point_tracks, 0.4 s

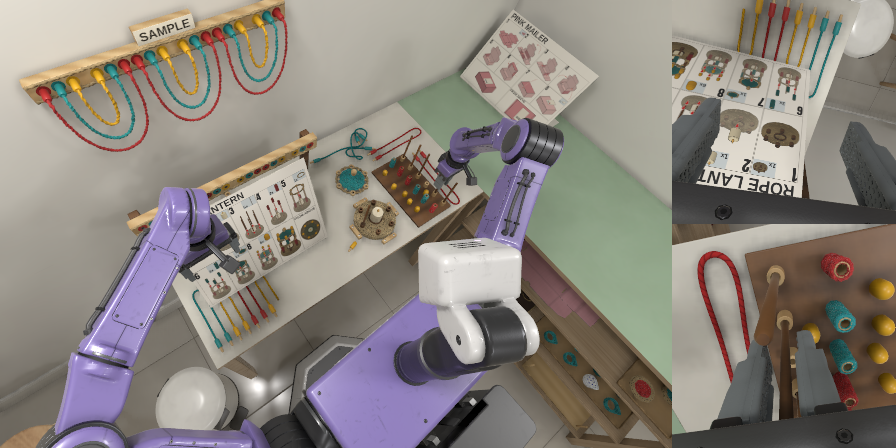R 360 -141 1232, -9 45 89, -81 48 -32, 22. L -259 74 755, -9 44 89, -78 53 -34, 94. Base. Camera 1096, 9 -44 -89
0: (454.0, 160.5, 1.125)
1: (444.9, 178.9, 1.239)
2: (436.0, 184.4, 1.225)
10: (196.7, 235.0, 0.648)
11: (186.2, 274.4, 0.735)
12: (234.9, 243.6, 0.774)
base: (0.000, 0.000, 0.000)

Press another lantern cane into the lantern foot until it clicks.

0: (453.2, 162.4, 1.131)
1: (441.9, 181.9, 1.241)
2: (437.7, 184.5, 1.235)
10: (196.6, 235.2, 0.648)
11: (186.1, 274.6, 0.735)
12: (234.8, 243.8, 0.774)
